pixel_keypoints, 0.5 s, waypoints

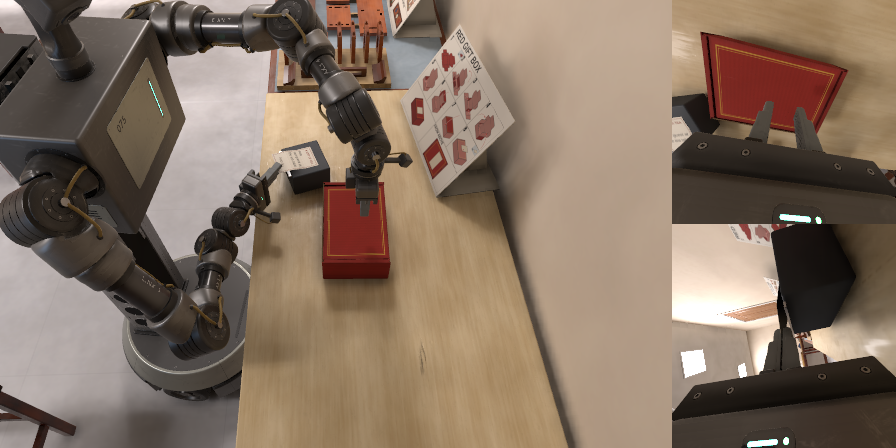R -162 -153 1266, 50 -71 50, 0 58 82, 0. L 66 -45 1081, 0 58 82, 0 82 -58, 30. Base. Camera 1028, 0 -58 -82

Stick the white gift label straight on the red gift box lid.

R419460448448413450449417445 L530420499527484499527458499 B500500500
